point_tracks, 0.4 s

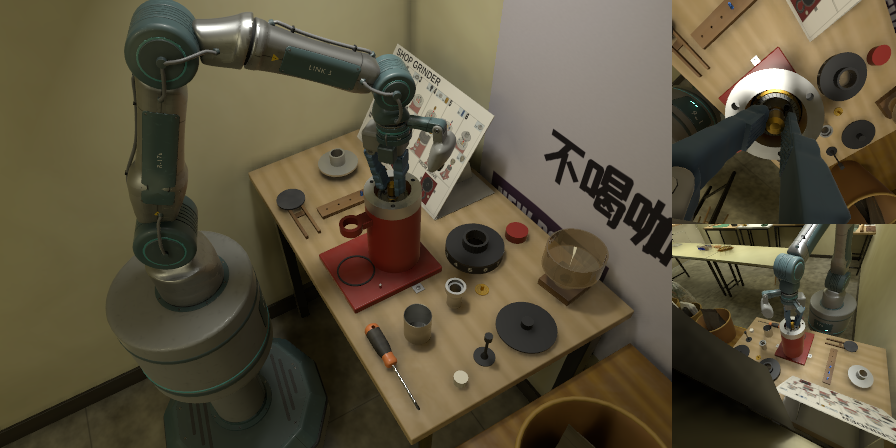R 128 -78 1074, 13 68 72, 88 25 -40, 21. Base. Camera 980, -10 -68 -73
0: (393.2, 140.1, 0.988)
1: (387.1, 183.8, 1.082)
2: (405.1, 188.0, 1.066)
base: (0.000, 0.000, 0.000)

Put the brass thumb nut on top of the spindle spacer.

0: (392.3, 140.7, 0.987)
1: (390.1, 183.5, 1.082)
2: (398.9, 191.1, 1.062)
